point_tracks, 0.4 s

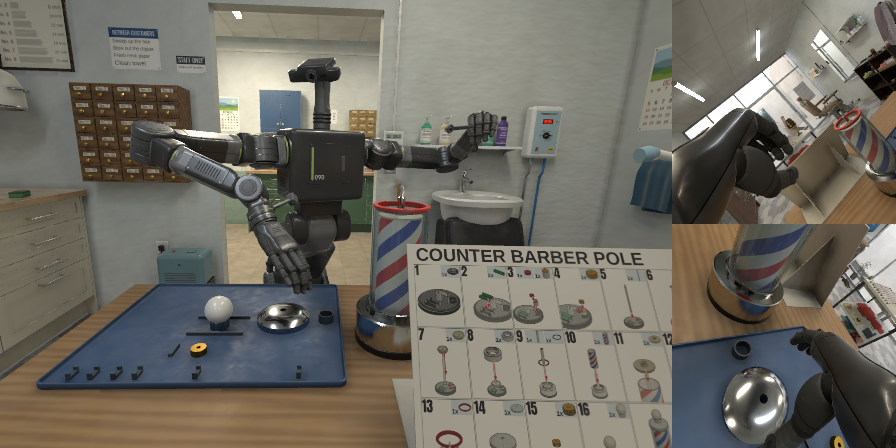R -113 129 754, 2 97 23, 68 16 -71, 96, tips 15 -27 114, 21 121 115, 4 121 116, -12 121 112, -28 118 91. L 386 -223 912, -25 84 -49, 34 55 76, 16, tips 15 -31 124, 21 -62 125, 4 -62 126, -12 -62 122, -28 -65 109. Base. Camera 397, 2 -98 -22
0: (283.4, 228.7, 0.726)
1: (272.5, 272.4, 0.795)
2: (301.5, 286.6, 0.712)
3: (0.015, -0.027, 0.114)
4: (0.021, 0.121, 0.115)
5: (0.004, 0.121, 0.116)
6: (-0.012, 0.121, 0.112)
7: (-0.028, 0.118, 0.091)
10: (475.2, 114.0, 0.970)
11: (473.6, 147.6, 0.926)
12: (473.3, 138.2, 0.898)
13: (0.015, -0.031, 0.124)
14: (0.021, -0.062, 0.125)
15: (0.004, -0.062, 0.126)
16: (-0.012, -0.062, 0.122)
17: (-0.028, -0.065, 0.109)
base: (0.000, 0.000, 0.000)

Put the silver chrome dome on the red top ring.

0: (279.8, 241.8, 0.732)
1: (268.4, 284.3, 0.799)
2: (299.7, 298.6, 0.722)
4: (0.021, 0.120, 0.114)
5: (0.004, 0.122, 0.116)
10: (475.4, 113.6, 0.970)
11: (473.8, 147.1, 0.925)
12: (473.5, 137.7, 0.898)
14: (0.021, -0.063, 0.126)
15: (0.004, -0.063, 0.126)
